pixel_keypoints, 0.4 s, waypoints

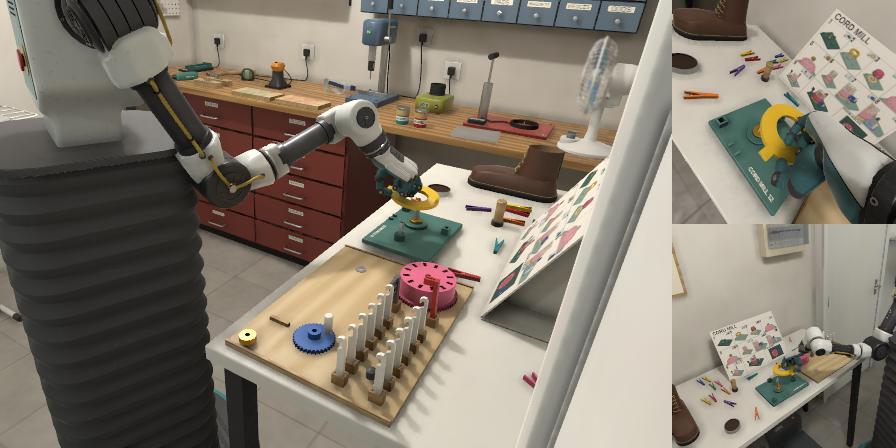R 142 -61 1104, -4 81 58, 99 10 -8, 11, tips 18 29 107, 18 64 108, 6 45 62, -10 43 56, -22 42 51. Base. Camera 535, 5 -89 -45

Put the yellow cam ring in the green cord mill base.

R570396525561461526569462526t500507497i502491496m500500500r500500500l501499501 B500500500
